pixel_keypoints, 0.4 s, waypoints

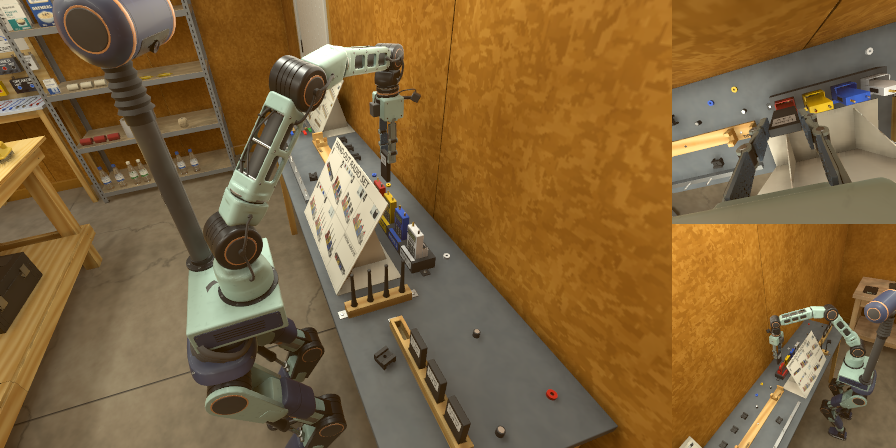R 164 -226 1106, 9 79 61, 28 57 -78, 50. Base. Camera 1590, -9 -79 -61

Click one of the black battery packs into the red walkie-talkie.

R549365532546411527553423535 B500500500
